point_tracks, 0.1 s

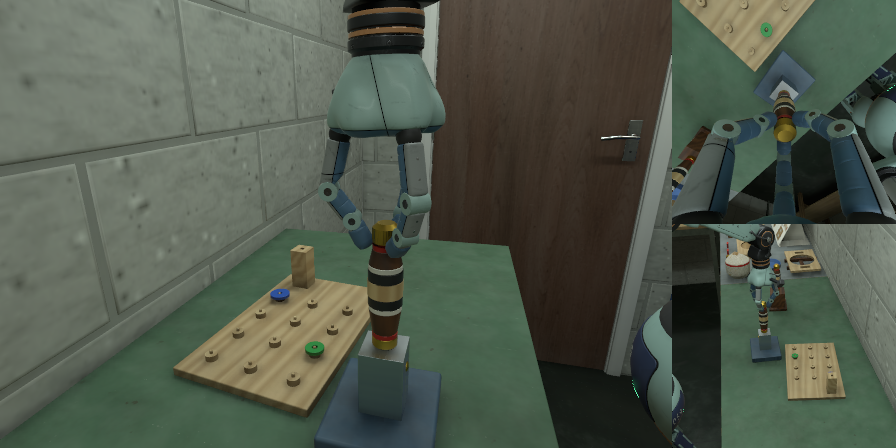R 44 8 364, 3 95 31, 99 2 -15, 23, tips 0 -18 147, 17 10 147, -18 10 147. Base. Camera 1190, -2 -95 -30
0: (384.3, 93.1, 0.327)
1: (360.0, 231.9, 0.367)
2: (407.6, 232.8, 0.361)
3: (0.000, -0.018, 0.147)
4: (0.017, 0.010, 0.147)
5: (-0.018, 0.010, 0.147)
base: (0.000, 0.000, 0.000)

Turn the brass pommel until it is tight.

0: (384.4, 93.0, 0.327)
1: (368.7, 232.8, 0.364)
2: (398.4, 231.7, 0.364)
3: (0.000, -0.014, 0.146)
4: (0.014, 0.008, 0.145)
5: (-0.014, 0.008, 0.145)
